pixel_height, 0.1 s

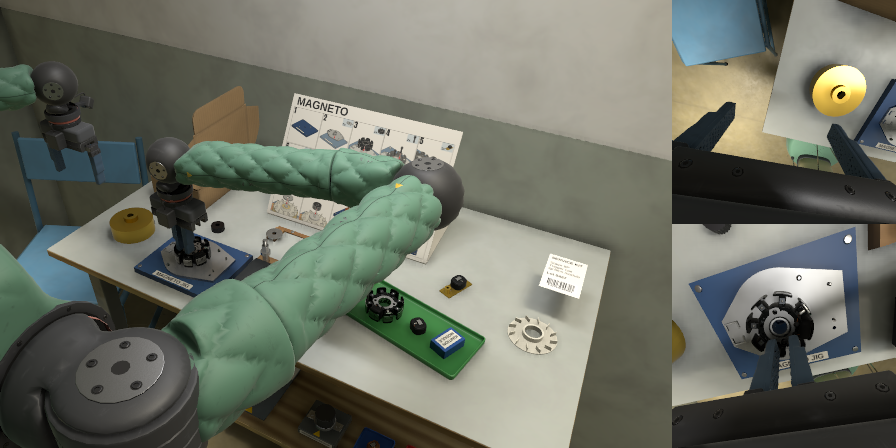R -306 753 935, 0 100 0, 86 0 -51, 13. L -564 668 1090, 0 100 0, 90 0 -43, 110. Base. Camera 818, 1 59 81, 100 -2 0

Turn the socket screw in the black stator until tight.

R184246062500483500500 L079171150500500500500
